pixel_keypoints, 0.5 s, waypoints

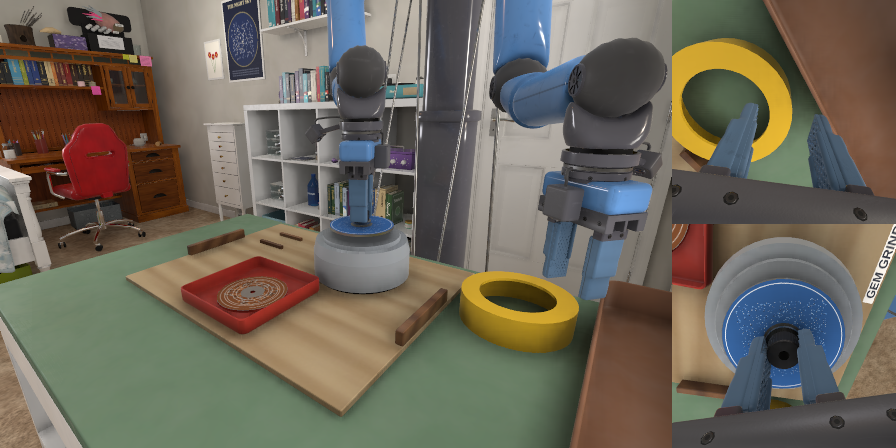R 44 -21 617, 2 95 31, 30 -30 91, 27. L 288 65 433, 2 95 31, 19 30 -93, 46. Base. Camera 295, -2 -95 -31

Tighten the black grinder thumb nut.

R524375501518481534529480470 L755432500 B500500500
